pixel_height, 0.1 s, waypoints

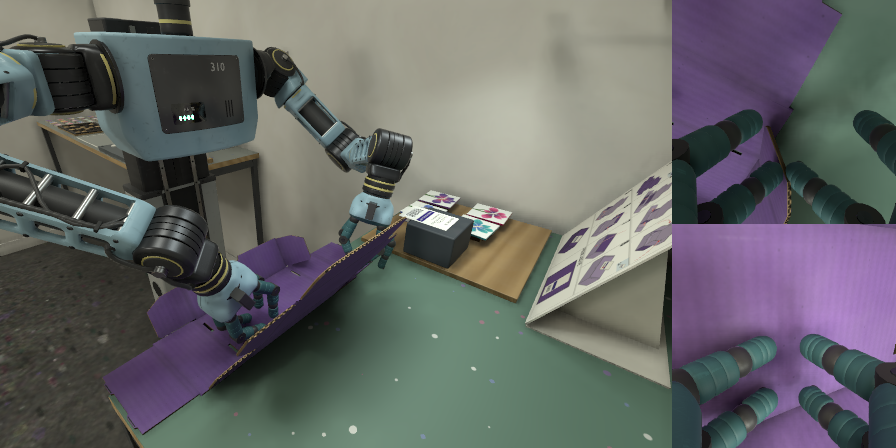R -120 396 430, 31 87 39, 53 -50 69, 13, tips 18 -12 128, 19 17 130, -19 17 130, -19 -12 129. L 55 368 573, -22 95 -21, 96 17 -24, 53, tips 19 49 131, 19 -21 131, -19 -8 131, -19 8 131. Base. Camera 416, 1 45 89, 100 -3 0

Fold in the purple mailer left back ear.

R257316016499500501505t500495502i500500500m500500500r500495502 L342250065516449500499t500500500i500500500m500511495r500488495 B500500500
